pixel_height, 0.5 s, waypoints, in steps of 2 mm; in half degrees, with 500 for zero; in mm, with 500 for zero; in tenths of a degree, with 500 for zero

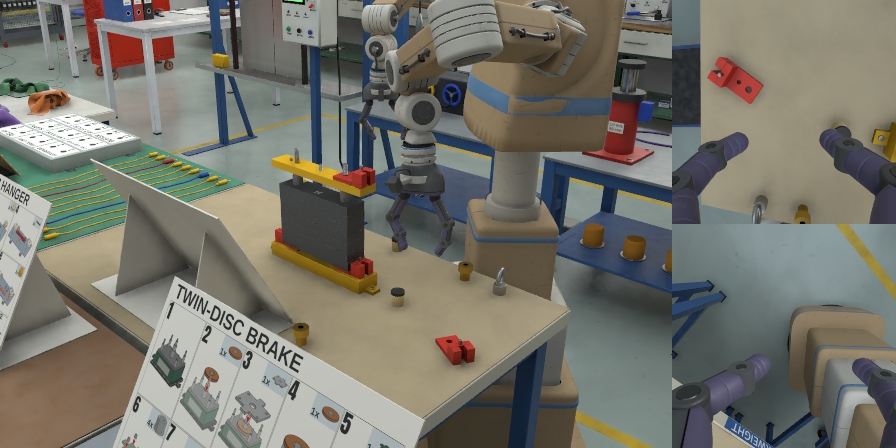R 116 564 1874, 0 100 0, 100 0 -5, 64, tips 0 -19 146, 0 62 147. L 145 545 1140, 5 99 -15, -81 12 58, 55, tips 0 36 146, 0 -36 147. Base. Camera 1510, 0 40 91, 100 1 0

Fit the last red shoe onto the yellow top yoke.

Rt500500499i500500500 L447293453489419513499t500500500i500500500 B500500500
